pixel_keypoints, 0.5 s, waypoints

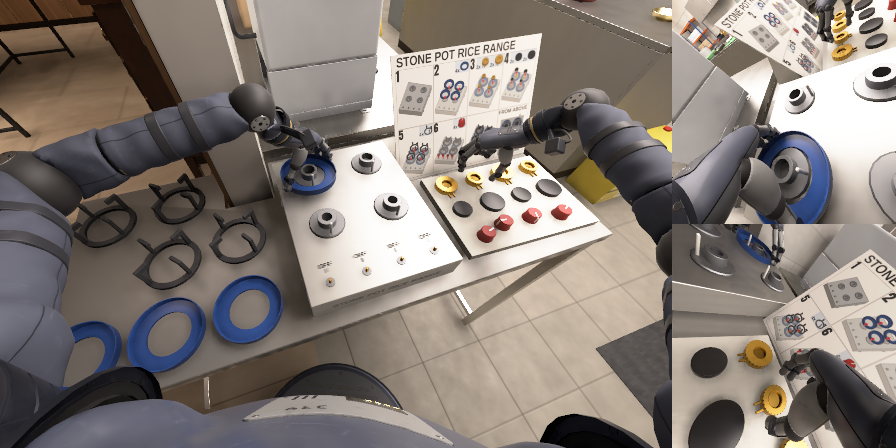R 366 -136 676, 0 58 81, -85 -43 31, 60, tips 15 10 124, 24 85 126, 6 85 125, -10 40 66, -21 39 60. L -63 -122 623, -2 62 78, -60 62 -51, 96, tips 15 24 117, 21 -116 118, 5 -116 120, -12 -111 120, -28 -105 102. Base. Camera 526, 0 -58 -82

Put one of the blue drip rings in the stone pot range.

R664360500654428502627413498i500500500m500500500r500500500l501500501 L469364526457450522488412521t497485505i499516506m500505501r501510503l500500499 B500500500
